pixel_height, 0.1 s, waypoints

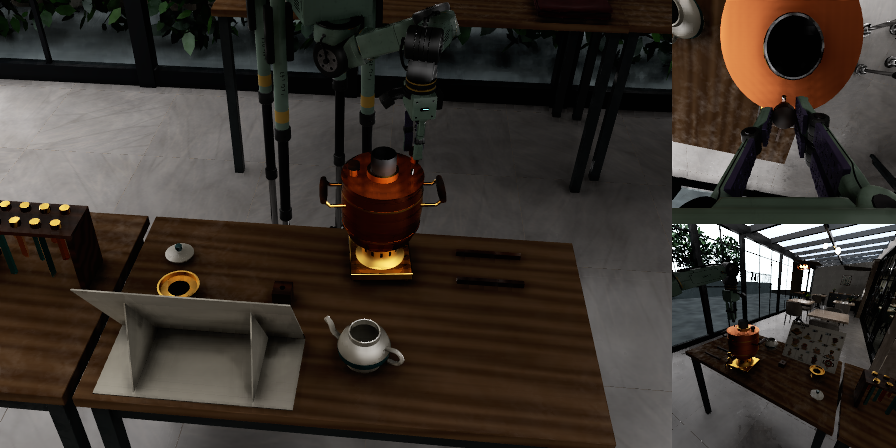R 173 899 1342, 0 100 0, -16 0 99, 26. Base. Camera 1243, 0 64 77, 100 0 0

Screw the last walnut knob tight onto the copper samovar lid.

R412156320500501500491 B500500500
